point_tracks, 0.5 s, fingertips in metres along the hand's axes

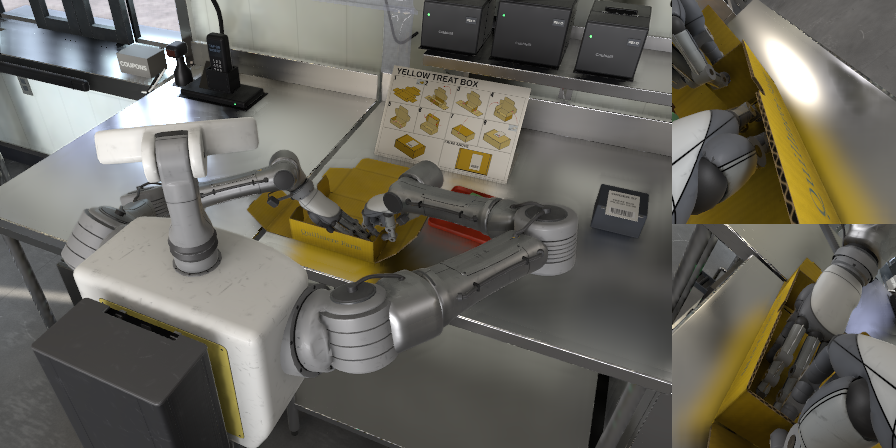R 113 33 1438, 13 72 69, -84 -29 46, 0, tips 18 40 122, 20 56 122, 7 49 67, -11 47 60. L -27 45 1529, 4 74 67, -93 -23 30, 39, tips 30 -105 101, 29 -155 104, 1 -166 110, -19 -157 105. Base. Camera 973, -1 -78 -62
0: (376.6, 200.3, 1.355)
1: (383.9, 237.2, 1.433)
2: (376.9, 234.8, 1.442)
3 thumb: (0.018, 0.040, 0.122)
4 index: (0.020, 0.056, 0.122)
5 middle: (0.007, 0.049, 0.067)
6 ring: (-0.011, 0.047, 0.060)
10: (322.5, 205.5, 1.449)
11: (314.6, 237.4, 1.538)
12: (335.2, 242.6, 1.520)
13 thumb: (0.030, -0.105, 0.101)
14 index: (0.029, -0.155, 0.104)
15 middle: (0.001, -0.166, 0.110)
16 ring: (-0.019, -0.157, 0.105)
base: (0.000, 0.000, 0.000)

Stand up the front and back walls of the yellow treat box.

0: (376.5, 201.8, 1.357)
1: (385.3, 239.0, 1.433)
2: (375.6, 235.7, 1.446)
3 thumb: (0.016, 0.031, 0.122)
4 index: (0.018, 0.068, 0.123)
5 middle: (0.007, 0.048, 0.071)
6 ring: (-0.011, 0.045, 0.064)
10: (324.1, 209.2, 1.453)
11: (315.8, 240.5, 1.540)
12: (331.0, 245.5, 1.528)
15 middle: (0.015, -0.143, 0.129)
